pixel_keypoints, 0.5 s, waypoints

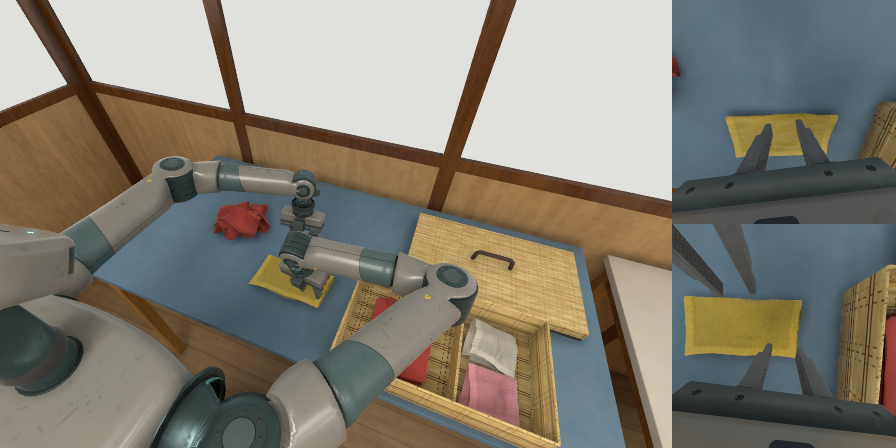R -77 203 927, 5 56 83, 88 36 -30, 44. L -114 100 1014, -9 82 57, 97 20 -14, 44. Base. Camera 1658, 1 -69 -72

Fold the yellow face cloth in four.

R470577533466595528484605531 L486532485493578485476569492 B500500500
